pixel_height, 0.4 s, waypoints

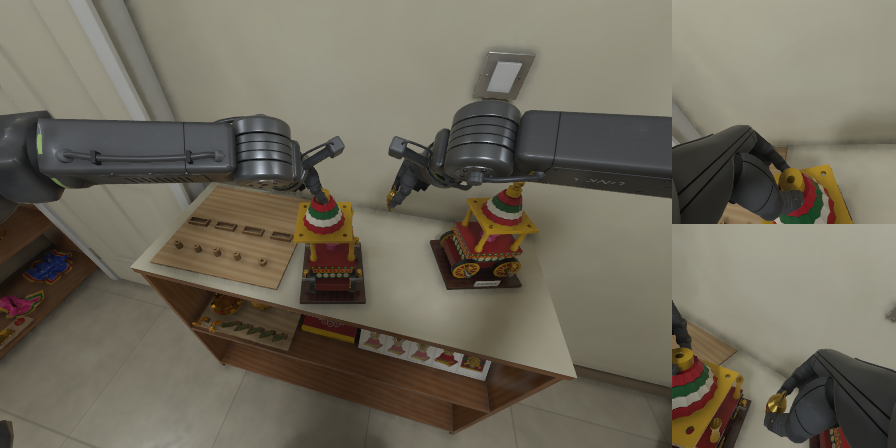R 105 312 378, -34 94 6, 18 1 98, 9, tips 14 23 104, 14 51 106, 5 38 53, -8 36 47, -18 35 42. L -28 319 397, 41 90 13, 28 1 -96, 11, tips 13 -22 104, 13 -54 106, 6 -38 52, -8 -36 47, -18 -35 43. Base. Head 0 45. Camera 607, 0 71 70, 100 0 0

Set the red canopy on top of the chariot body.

R392188298500501500491t501512496i501488496m500500500r500499500l500500500 L331189276501499500489t502487497i502512497m500500501r500501500l500500500 B500500500
